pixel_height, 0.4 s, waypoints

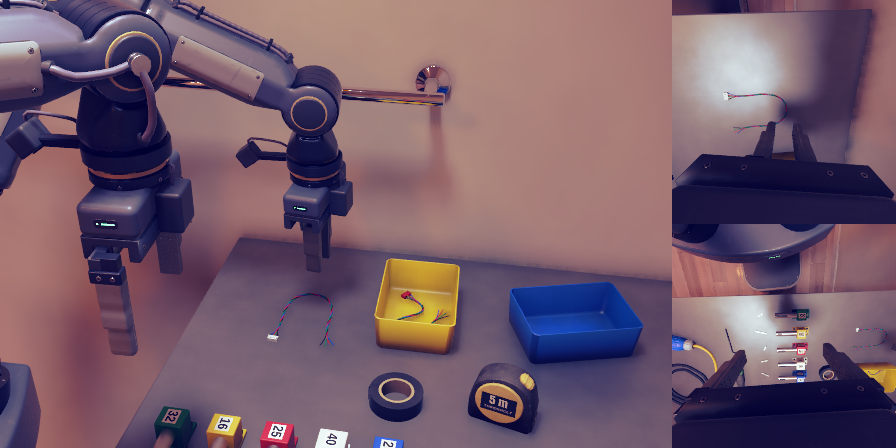R -165 397 558, 0 100 0, 14 0 99, 110. L -24 557 878, 2 100 4, 32 -4 95, 24. Camera 629, 0 50 87, 100 0 0

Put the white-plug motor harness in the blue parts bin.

R148297232500500500500 L317289012501512500500
